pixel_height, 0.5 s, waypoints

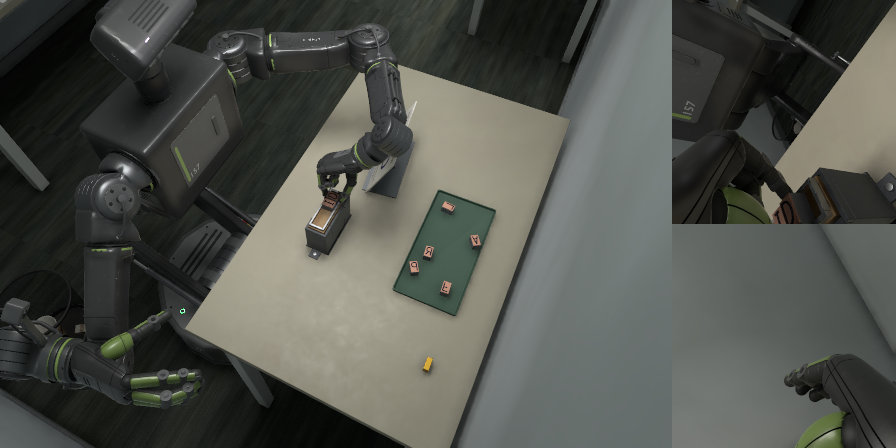R -244 711 236, 84 24 49, 53 -17 -83, 96, tips 15 -12 123, 21 106 124, 4 106 125, -13 107 122, -28 104 102. L -35 964 667, -18 93 -34, 88 0 -47, 13, tips 16 -27 124, 15 -64 126, 7 -45 63, -10 -43 56, -22 -42 51. Base. Camera 1079, -2 85 52, 100 3 0

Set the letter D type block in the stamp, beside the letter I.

R177345367500500500500 L332194112500500500487t501491498i501509498m500500500r500500500l501500500 B500500500
